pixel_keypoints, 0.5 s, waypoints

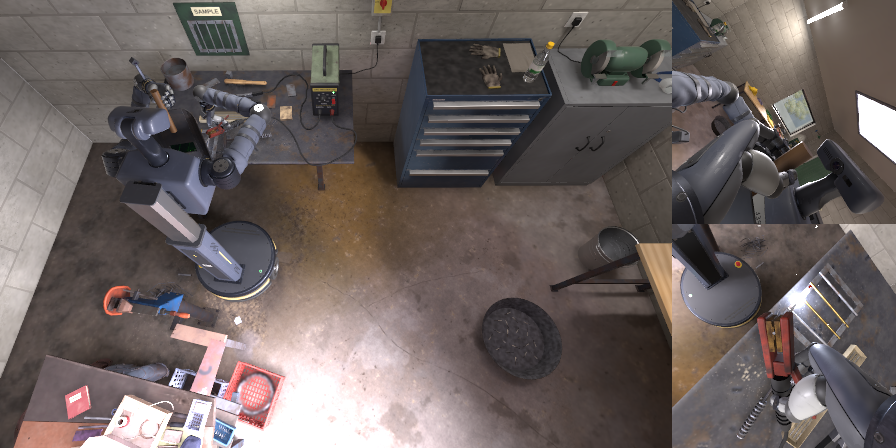R -572 -504 1678, 65 25 72, -75 35 56, 23, tips 15 27 125, 21 65 126, 5 64 125, -13 59 121, -27 60 109. L -707 -496 1284, 18 77 -62, -98 17 -7, 21, tips 15 -28 124, 21 -65 125, 4 -65 125, -13 -64 122, -28 -61 108. Base. Camera 2280, -1 -41 -91

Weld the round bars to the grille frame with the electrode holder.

R369338500391352503388357498t501525492i499485495m500490495r500498499l500500500 L328291499320315499326312499t505463483i499522491m500509496r500506498l500500501 B500500500
